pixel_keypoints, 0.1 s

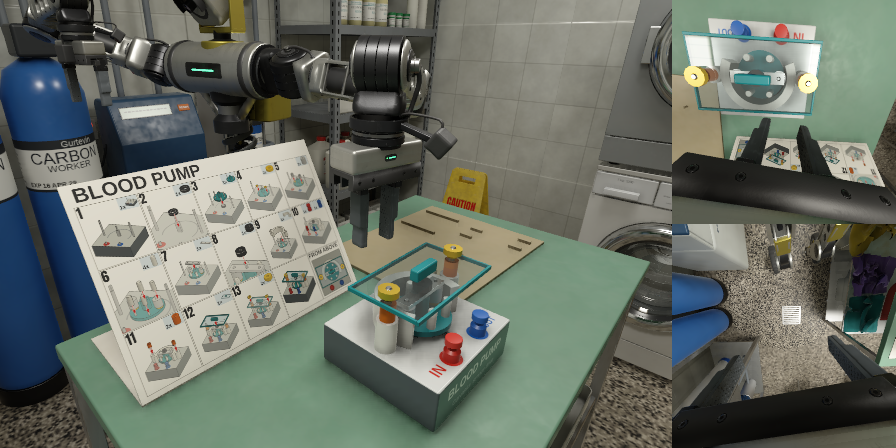R -557 -285 956, -1 92 40, 85 22 -48, 110. L 49 12 557, -1 92 39, -80 23 -55, 36. Base. Camera 440, 1 -92 -40

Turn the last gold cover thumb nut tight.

R244226500 L525359583507491580536478576 B500500500
